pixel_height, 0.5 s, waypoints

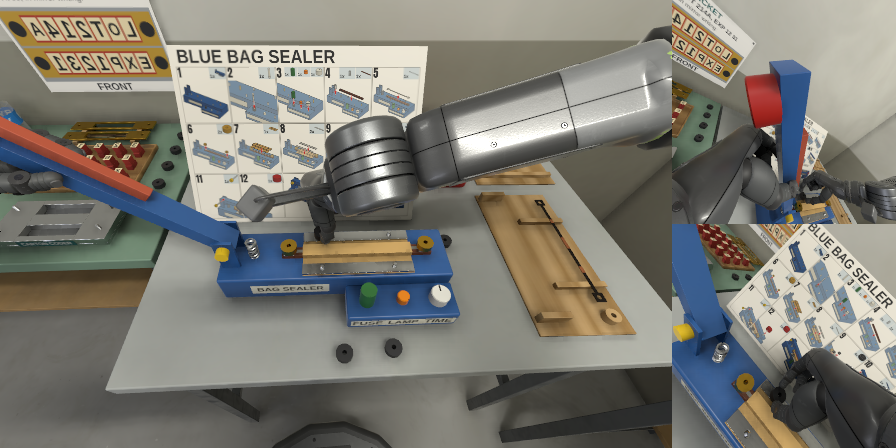R -18 358 286, 0 100 -1, -35 1 94, 10, tips 15 29 124, 15 64 125, 6 44 73, -10 40 65, -21 39 59. L -291 202 245, 98 17 4, 4 0 -100, 16, tips 15 -25 124, 15 -66 126, 6 -45 62, -10 -43 55, -22 -41 51. Base. Head -4 40. Camera 445, 1 77 64, 100 -1 0

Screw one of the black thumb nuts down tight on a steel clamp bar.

R320227087500640500490t501511497i502488496m500500495r500501495l500501496 L058163243499500501485t502485497i502516496m500500500r500500500l501501501 B500500500 E502499
